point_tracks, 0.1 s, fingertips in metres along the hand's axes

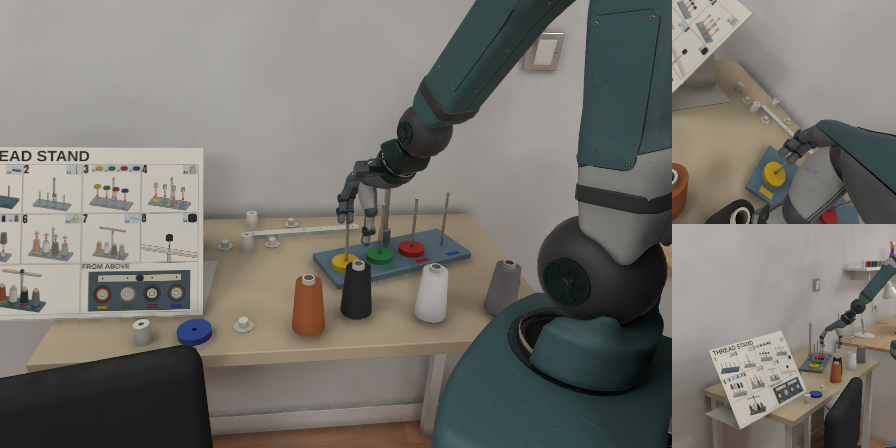R 35 5 834, -15 90 42, -38 -44 81, 69, tips 15 5 124, 24 88 126, 6 88 126. Base. Camera 1309, 3 -90 -44
0: (367.2, 160.7, 0.784)
1: (365.7, 237.4, 0.798)
2: (344.6, 214.8, 0.870)
3 thumb: (0.015, 0.005, 0.124)
4 index: (0.024, 0.088, 0.126)
5 middle: (0.006, 0.088, 0.126)
base: (0.000, 0.000, 0.000)

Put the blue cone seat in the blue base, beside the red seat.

0: (340.4, 168.3, 0.763)
1: (346.2, 246.5, 0.780)
2: (318.7, 224.1, 0.846)
3 thumb: (0.016, 0.005, 0.124)
4 index: (0.024, 0.089, 0.126)
5 middle: (0.006, 0.089, 0.126)
